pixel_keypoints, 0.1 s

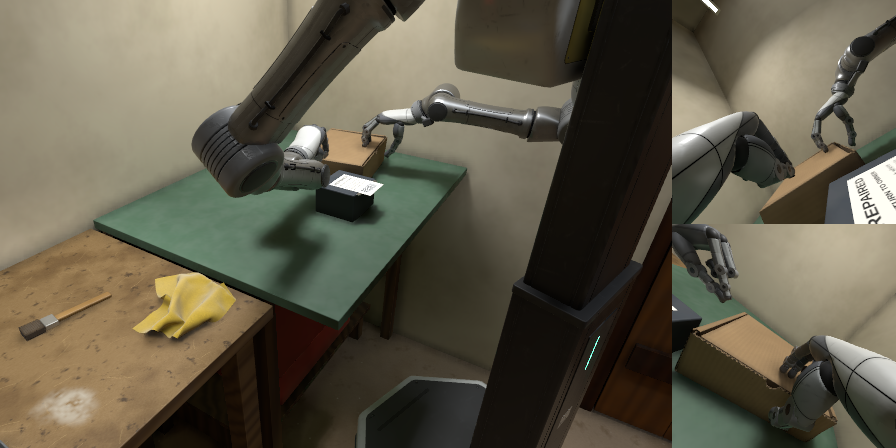R 126 -224 1327, -32 75 58, -86 -48 15, 55, tips 14 21 135, 25 91 135, 7 92 135, -11 92 131. L -30 -192 1187, 25 11 96, -20 98 -6, 0, tips 18 -45 135, 18 -55 136, 7 -48 71, -11 -45 63. Base. Camera 1350, 3 -87 -50

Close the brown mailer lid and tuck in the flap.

R557333501551394501531379500t502510500i500499500m500499500r500500500 L474370500t503477490i505524489m500500500r500500500 B500500500
